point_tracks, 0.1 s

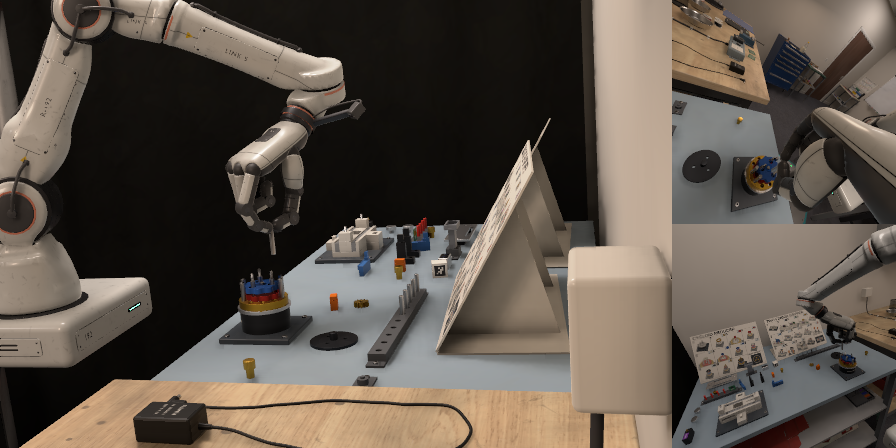R -110 16 1335, 2 99 11, -76 9 -65, 0, tips 25 54 155, 26 77 157, 9 64 89, -14 61 79, -31 59 72. Base. Camera 424, -9 -98 -19
0: (267.2, 161.3, 1.322)
1: (274.3, 232.2, 1.341)
2: (264.7, 233.3, 1.328)
3: (0.025, 0.054, 0.155)
4: (0.026, 0.077, 0.157)
5: (0.009, 0.064, 0.089)
6: (-0.014, 0.061, 0.079)
7: (-0.031, 0.059, 0.072)
base: (0.000, 0.000, 0.000)

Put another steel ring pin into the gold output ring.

0: (247.4, 175.2, 1.338)
1: (253.2, 245.1, 1.358)
2: (243.2, 246.1, 1.346)
3: (0.026, 0.064, 0.149)
4: (0.028, 0.068, 0.152)
6: (-0.015, 0.061, 0.079)
7: (-0.030, 0.059, 0.073)
